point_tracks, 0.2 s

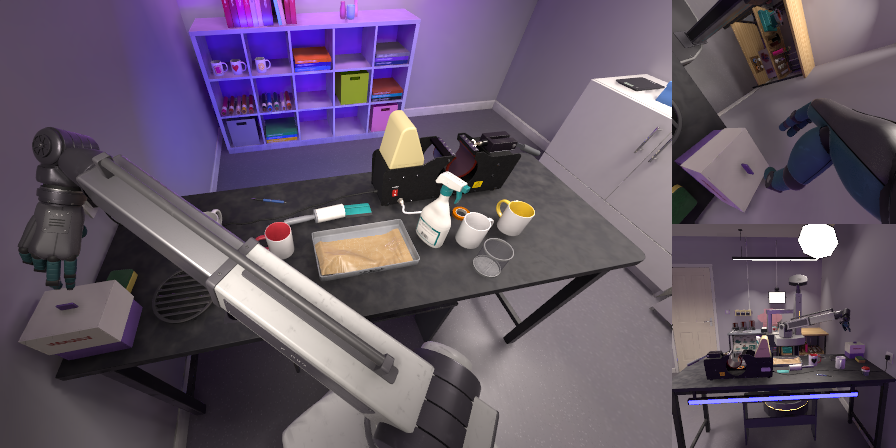R -527 87 554, -48 67 56, 31 73 -61, 60, tips 15 10 122, 24 85 123, 6 85 123, -8 32 78, -19 32 71. Base. Camera 757, 0 -67 -74
0: (64.2, 226.5, 0.486)
1: (73.3, 250.9, 0.578)
2: (62.5, 284.4, 0.530)
3: (0.015, 0.010, 0.122)
4: (0.024, 0.085, 0.123)
5: (0.006, 0.085, 0.123)
6: (-0.008, 0.032, 0.078)
7: (-0.019, 0.032, 0.071)
base: (0.000, 0.000, 0.000)

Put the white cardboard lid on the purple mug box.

done
